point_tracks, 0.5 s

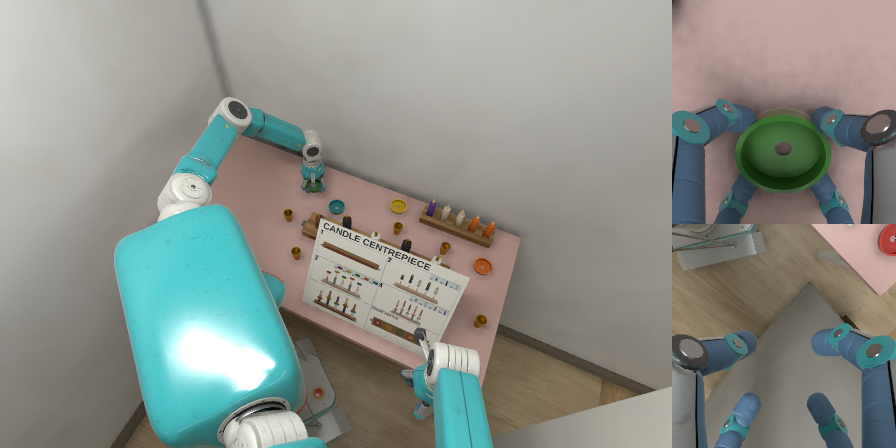R 183 341 804, 0 54 84, 86 43 -27, 51, tips 0 -32 124, 33 0 123, 0 32 123, -32 0 123. L -82 -146 1477, 1 54 84, -65 64 -41, 53, tips 0 32 123, 33 0 123, 0 -34 123, -33 0 123. Base. Camera 1177, 0 -54 -84
0: (438.6, 378.6, 0.703)
1: (409.2, 381.4, 0.814)
2: (441.7, 400.3, 0.795)
3: (0.000, -0.032, 0.124)
4: (0.033, 0.000, 0.123)
5: (0.000, 0.032, 0.123)
6: (-0.032, 0.000, 0.123)
10: (311.2, 162.3, 1.376)
11: (306.4, 189.9, 1.462)
12: (319.5, 178.1, 1.492)
13: (0.000, 0.032, 0.123)
14: (0.033, 0.000, 0.123)
15: (0.000, -0.034, 0.123)
16: (-0.033, 0.000, 0.123)
base: (0.000, 0.000, 0.000)

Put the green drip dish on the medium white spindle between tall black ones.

0: (438.6, 378.7, 0.703)
1: (409.3, 381.5, 0.814)
2: (441.7, 400.4, 0.795)
4: (0.032, 0.000, 0.123)
10: (322.2, 159.3, 1.323)
11: (318.1, 186.8, 1.412)
12: (328.6, 177.3, 1.435)
13: (0.000, 0.016, 0.117)
14: (0.010, 0.000, 0.114)
15: (0.000, -0.010, 0.114)
16: (-0.010, 0.000, 0.114)
